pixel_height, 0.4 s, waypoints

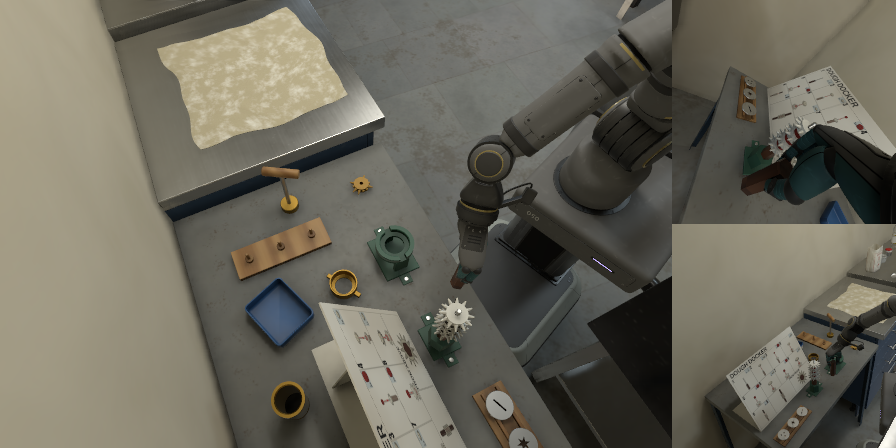R 194 725 284, -1 100 0, -25 0 -97, 10, tips 13 22 105, 13 53 106, 6 37 55. Camera 888, -5 88 47, 100 5 0

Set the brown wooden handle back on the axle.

R474266278500486500490t502518495i502484494m500500499
